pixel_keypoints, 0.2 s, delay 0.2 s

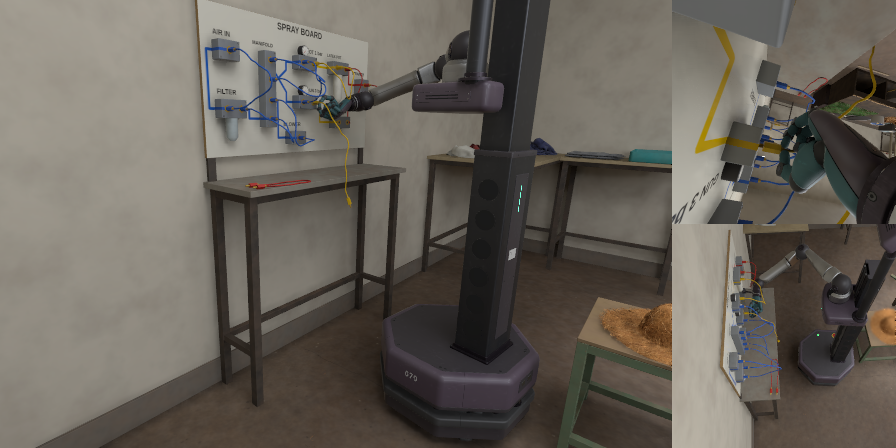R -69 -477 1565, -79 -31 -53, -19 95 -26, 0, tips 15 36 107, 20 53 108, 6 44 70, -10 41 62, -21 40 56. Base. Camera 996, 2 -97 -25

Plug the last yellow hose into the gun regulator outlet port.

R503336505480312508479318508t503506497i500493496m500500500r500500500l500500500 B500500500
